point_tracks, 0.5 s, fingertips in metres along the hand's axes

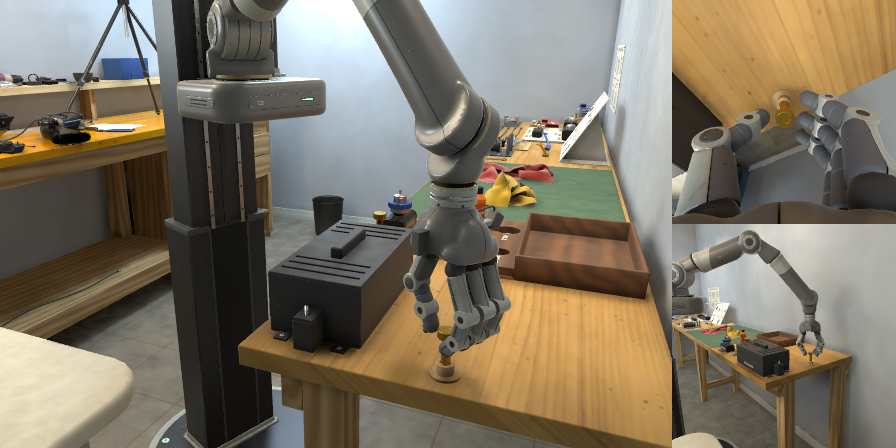R 155 143 747, 2 96 29, 57 22 -79, 38, tips 0 -32 176, 30 28 178, 0 30 178, -30 29 178. Base. Camera 440, 0 -95 -30
0: (450.0, 244.0, 0.713)
1: (431.3, 318.1, 0.770)
2: (462.0, 333.8, 0.724)
3 thumb: (0.000, -0.032, 0.176)
4 index: (0.030, 0.028, 0.178)
5 middle: (0.000, 0.030, 0.178)
6 ring: (-0.030, 0.029, 0.178)
base: (0.000, 0.000, 0.000)

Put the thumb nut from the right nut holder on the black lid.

0: (449.9, 243.8, 0.713)
1: (436.1, 320.4, 0.762)
2: (456.6, 330.9, 0.731)
3 thumb: (0.000, -0.021, 0.176)
4 index: (0.030, 0.020, 0.178)
5 middle: (0.000, 0.019, 0.178)
6 ring: (-0.030, 0.018, 0.178)
